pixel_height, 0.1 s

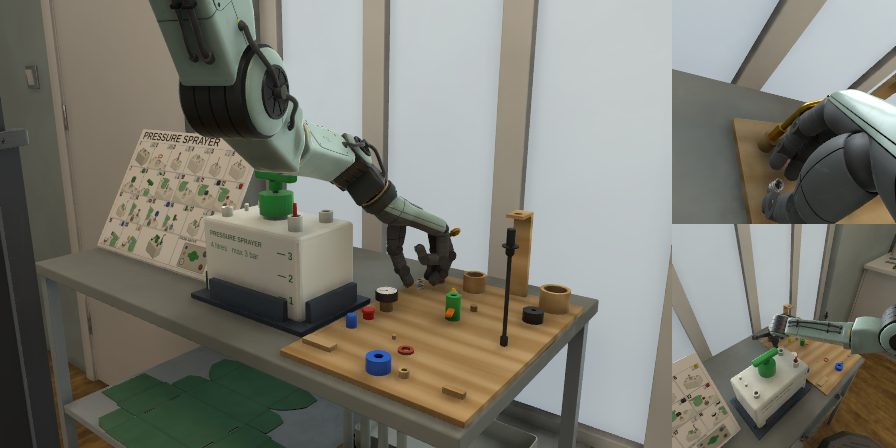R 149 350 1003, 9 100 2, 97 -9 23, 24, tips 20 35 149, 31 78 150, 8 78 150, -13 48 80. Base. Camera 385, 0 24 97, 100 1 0

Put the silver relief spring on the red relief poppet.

R419276032500500500501t500499500i500500500m500500500r500500499 B500500500
